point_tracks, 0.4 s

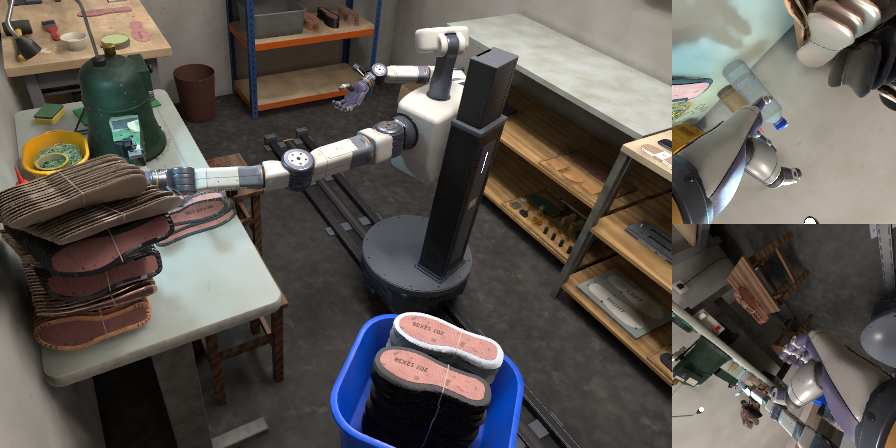R 10 -521 2085, -62 20 -76, -35 80 49, 47, tips 15 16 124, 21 78 125, 4 78 125, -13 78 122, -28 80 110. L -588 -122 1257, -52 -44 -73, 73 -67 -12, 96, tips 14 -7 124, 27 -143 96, 5 -154 102, -13 -55 121, -27 -57 109. Base. Camera 1706, 6 -76 -65
0: (354.8, 94.5, 2.177)
1: (340.4, 87.0, 2.069)
2: (334.5, 102.2, 2.102)
3: (0.015, 0.016, 0.124)
4: (0.021, 0.078, 0.125)
5: (0.004, 0.078, 0.125)
6: (-0.013, 0.078, 0.122)
7: (-0.028, 0.080, 0.110)
10: (134.3, 196.5, 1.344)
11: (110.7, 156.8, 1.250)
12: (78.7, 189.3, 1.263)
13: (0.014, -0.007, 0.124)
14: (0.027, -0.143, 0.096)
15: (0.005, -0.154, 0.102)
16: (-0.013, -0.055, 0.121)
17: (-0.027, -0.057, 0.109)
base: (0.000, 0.000, 0.000)

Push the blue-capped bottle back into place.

0: (354.8, 94.5, 2.177)
1: (340.4, 87.1, 2.069)
2: (334.6, 102.2, 2.102)
4: (0.021, 0.077, 0.125)
7: (-0.028, 0.079, 0.110)
10: (135.5, 202.0, 1.347)
11: (111.6, 162.9, 1.252)
12: (80.0, 195.7, 1.266)
13: (0.015, -0.007, 0.124)
14: (0.027, -0.144, 0.096)
15: (0.005, -0.157, 0.098)
